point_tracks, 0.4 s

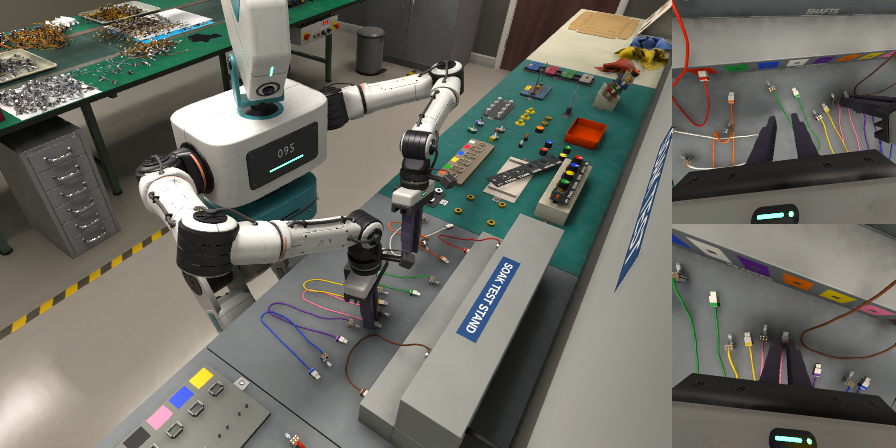R 78 215 992, 10 80 60, -43 58 -69, 11. L 179 63 1072, 1 91 42, -57 35 -75, 28. Base. Camera 820, 2 -76 -65
0: (366.4, 280.8, 0.921)
1: (372.3, 314.3, 1.003)
2: (367.1, 324.4, 0.982)
10: (412.2, 203.2, 1.022)
11: (404.5, 253.2, 1.054)
12: (413.2, 245.3, 1.090)
base: (0.000, 0.000, 0.000)

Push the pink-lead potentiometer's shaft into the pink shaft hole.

0: (358.7, 272.4, 0.885)
1: (367.6, 305.0, 0.970)
2: (363.7, 312.1, 0.958)
10: (405.6, 210.3, 1.006)
11: (400.1, 259.6, 1.045)
12: (407.0, 252.4, 1.074)
